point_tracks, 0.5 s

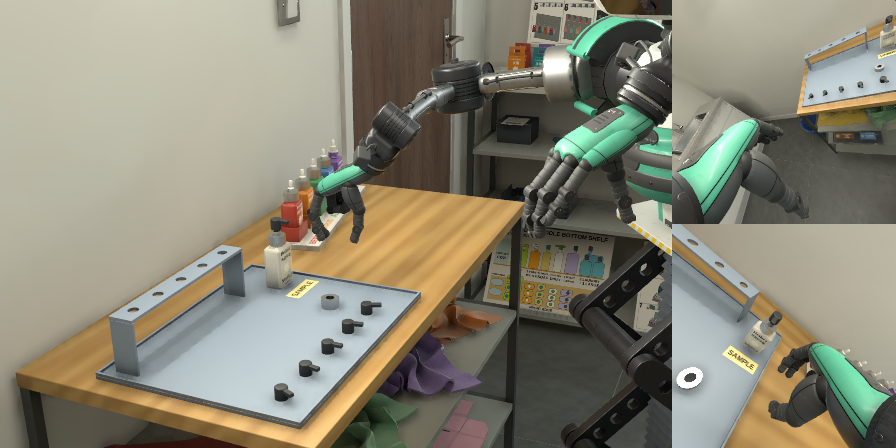R 4 17 1552, 4 94 35, -91 -11 40, 43, tips 15 18 124, 24 76 126, 6 76 125, -10 40 66, -21 39 60. L 284 -7 1042, 3 94 34, 99 -9 14, 96, tips 15 12 123, 21 -106 124, 4 -106 125, -13 -107 122, -28 -104 102. Base. Camera 636, -3 -94 -34
0: (334.8, 166.1, 1.510)
1: (354.3, 234.8, 1.539)
2: (321.0, 230.6, 1.564)
3: (0.015, 0.018, 0.124)
4: (0.024, 0.076, 0.126)
5: (0.006, 0.076, 0.125)
6: (-0.010, 0.040, 0.066)
7: (-0.021, 0.039, 0.060)
10: (585.6, 115.8, 1.001)
11: (626.0, 212.8, 1.050)
12: (531.3, 221.2, 1.034)
13: (0.015, 0.012, 0.123)
14: (0.021, -0.106, 0.124)
15: (0.004, -0.106, 0.125)
16: (-0.013, -0.107, 0.122)
17: (-0.028, -0.104, 0.102)
base: (0.000, 0.000, 0.000)

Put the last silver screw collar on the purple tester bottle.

0: (328.0, 205.4, 1.419)
1: (349.5, 276.5, 1.453)
2: (311.8, 273.9, 1.468)
3: (0.014, 0.017, 0.125)
6: (-0.010, 0.041, 0.065)
10: (585.5, 116.2, 1.001)
11: (625.9, 213.1, 1.050)
12: (531.2, 221.5, 1.034)
